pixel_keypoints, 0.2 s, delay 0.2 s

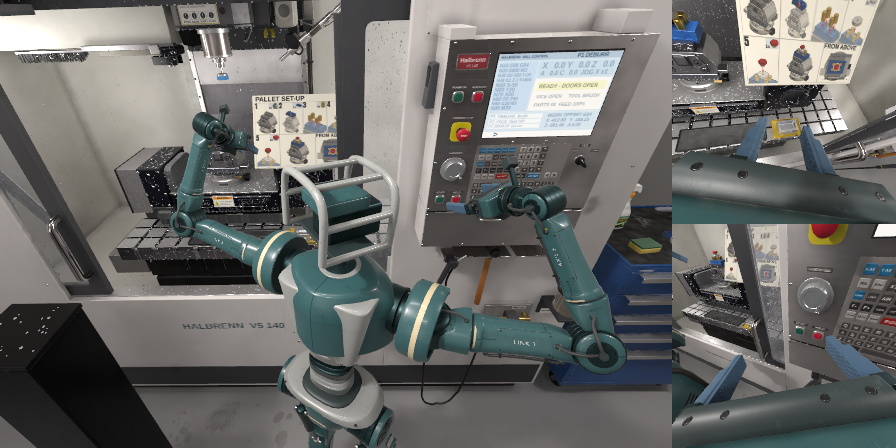R 346 -70 869, -36 -13 93, 86 -42 28, 110. L -298 -251 1131, 30 11 95, 94 16 -31, 46. Base. Camera 1886, -3 -83 -55

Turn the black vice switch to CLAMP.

R669463500 L390369500 B502494502
